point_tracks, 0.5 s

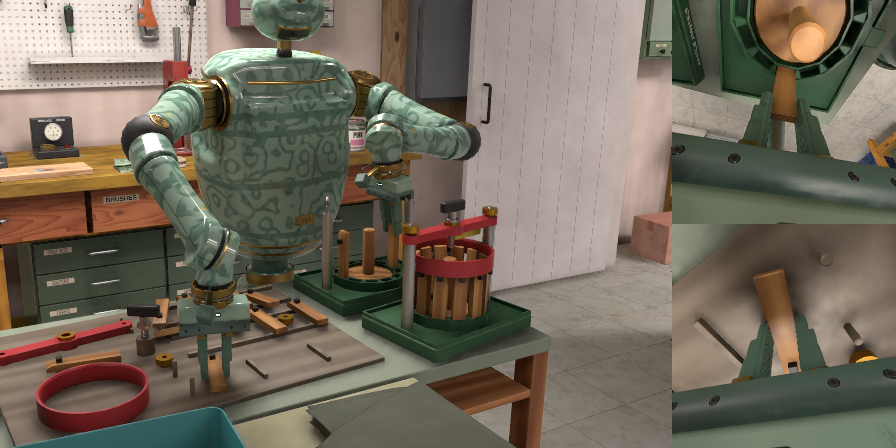R -199 239 1202, -2 96 28, -97 5 -25, 24. L 125 7 1617, 10 94 34, -56 -23 80, 24. Base. Camera 570, 1 -96 -26
0: (212.5, 300.3, 1.169)
1: (227.6, 366.9, 1.208)
2: (200.7, 369.6, 1.197)
10: (387.1, 174.4, 1.577)
11: (385.3, 224.1, 1.635)
12: (397.6, 228.7, 1.600)
base: (0.000, 0.000, 0.000)

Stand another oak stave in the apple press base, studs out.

0: (212.8, 299.6, 1.169)
1: (220.6, 367.0, 1.205)
2: (208.3, 368.3, 1.200)
10: (387.3, 174.1, 1.577)
11: (383.7, 223.1, 1.640)
12: (399.6, 229.1, 1.595)
